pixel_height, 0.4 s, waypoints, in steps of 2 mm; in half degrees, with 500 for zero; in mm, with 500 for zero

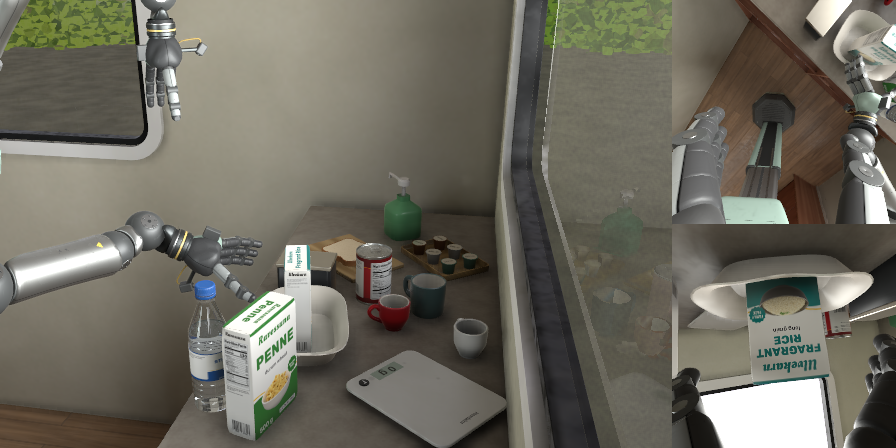R -159 616 1270, 89 45 10, -9 -3 100, 126, tips 0 -99 129, 23 96 132, 0 96 132, -23 97 132. L -363 327 1509, 0 100 0, 42 0 -91, 126, tips 0 76 145, 23 -74 147, 0 -74 147, -23 -74 147. Camera 1715, 0 37 93, 100 0 0

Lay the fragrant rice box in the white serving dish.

R254276547495507498500t500500500i500501499m500501499r500500500 L167105694500500500500
